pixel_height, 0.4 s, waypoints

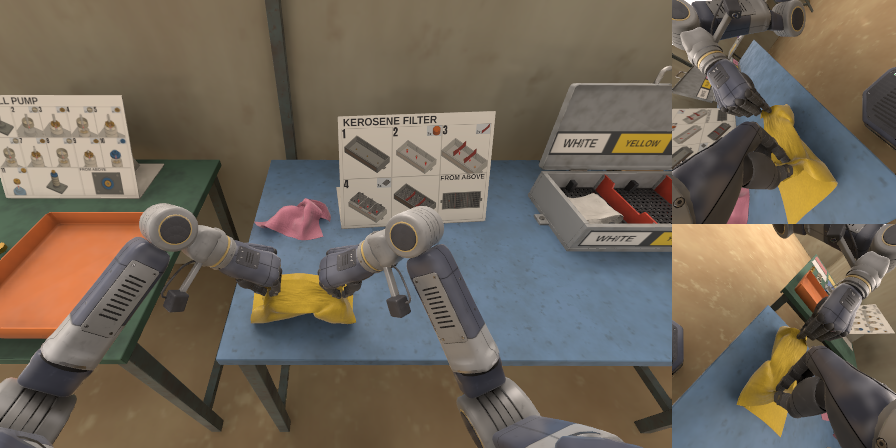R 9 530 327, 3 98 17, -100 3 2, 0, tips 14 38 125, 17 51 126, 7 45 63, -10 43 56, -22 42 51. L -142 530 332, -2 98 18, -100 -3 2, 0, tips 15 -43 124, 16 -58 126, 7 -45 63, -10 -43 56, -22 -42 51. Base. Head 0 45. Camera 616, 0 71 70, 100 0 0

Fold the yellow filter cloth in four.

R339282069493501493501t504527488i505473486m500499500r500500500l500500500 L268280069493500506500t503474488i504526488m500500500r500500500l500500500 B500500500
